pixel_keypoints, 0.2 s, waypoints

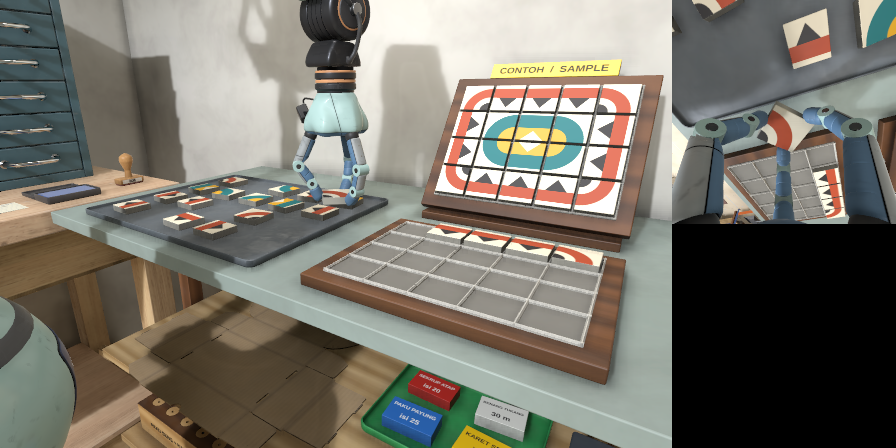R 1 -51 654, 1 95 32, 99 -5 10, 48, tips 0 -29 145, 30 16 146, -30 17 146. Base. Camera 229, -1 -95 -31

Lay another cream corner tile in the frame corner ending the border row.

R512332490496453486529448496t500517492i469488486m531488487 B500500500
